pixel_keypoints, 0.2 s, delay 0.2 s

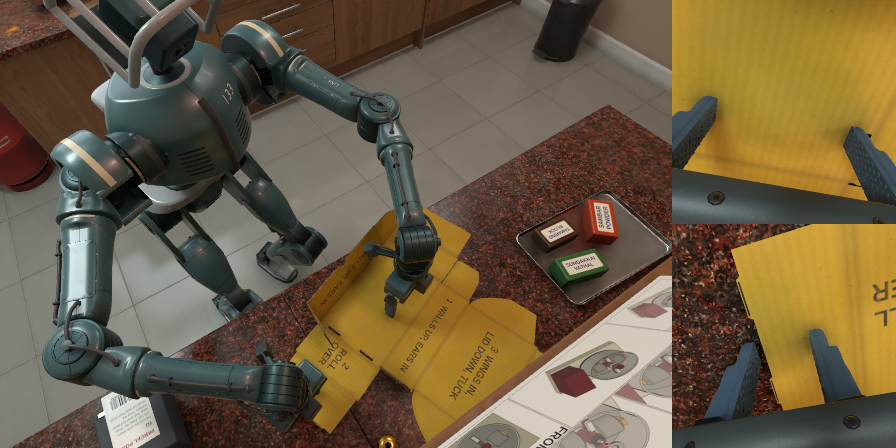R -58 339 779, 11 48 87, 62 -72 32, 41. L 151 151 891, 5 55 83, 62 -67 41, 103. Base. Camera 849, -5 -55 -84

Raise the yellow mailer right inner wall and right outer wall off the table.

R462745512465775512483738509 L573570522583576521551640518 B500500500
